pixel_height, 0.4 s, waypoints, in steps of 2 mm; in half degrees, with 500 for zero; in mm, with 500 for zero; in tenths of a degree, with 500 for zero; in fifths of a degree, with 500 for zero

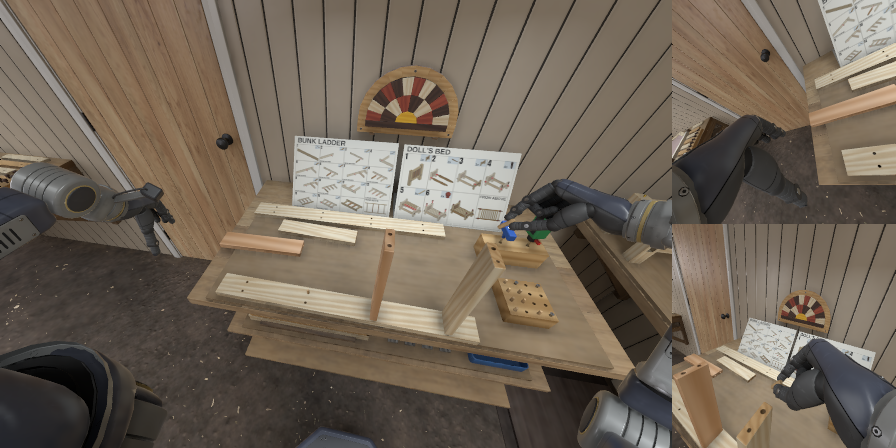R 331 307 330, -59 77 24, -4 -33 94, 0, tips 15 37 124, 16 55 126, 6 44 65, -10 41 57, -22 41 52. L -418 422 408, 0 100 0, 21 0 -98, 92, tips 15 8 124, 21 -97 127, 4 -102 125, -12 -102 122, -28 -101 104. Base. Head 10 44. Camera 1517, 0 69 72, 100 0 0

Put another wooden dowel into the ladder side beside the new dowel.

R439218612502491495500t501507498i501493497m500500501r500500500l500500500 L161232547500500500501t500500500i500496498m500500500r500500499l500500500
